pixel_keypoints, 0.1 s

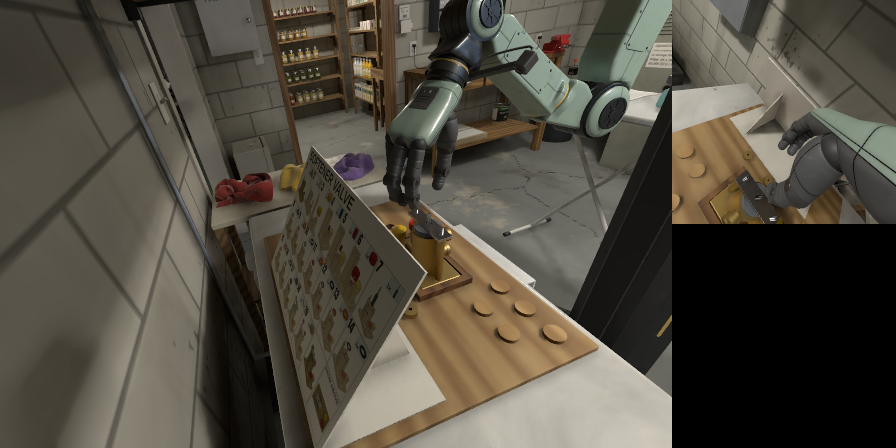R 149 -59 509, 13 83 54, -78 43 -46, 57, tips 19 19 149, 30 95 150, 8 96 150, -13 49 80. Base. Camera 476, -13 -83 -55

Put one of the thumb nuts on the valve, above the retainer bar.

R585361504592455500574478504t500509500i500489500m500489500r500500500 B500500500
